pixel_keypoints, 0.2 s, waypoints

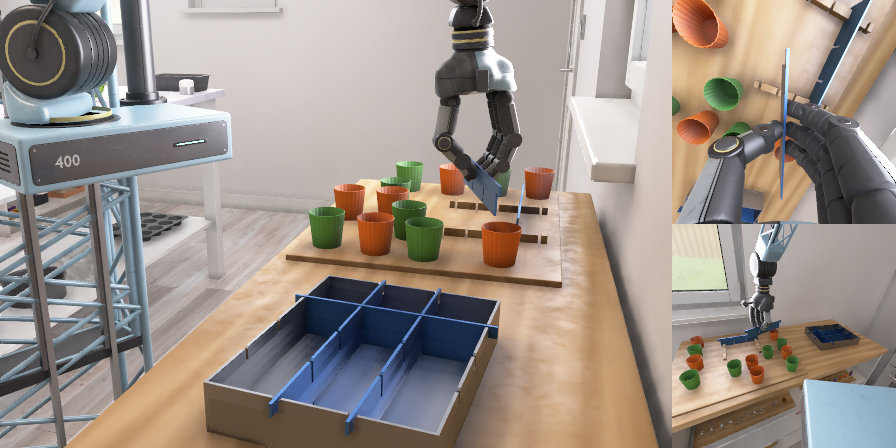R 217 -88 1051, 10 95 30, 100 -10 -1, 0, tips 0 -11 175, 30 8 178, 0 8 178, -30 9 177. Camera 356, 0 -96 -29

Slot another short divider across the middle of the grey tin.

R625304448622427450635425453t500527485i500485493m500485492r500486494
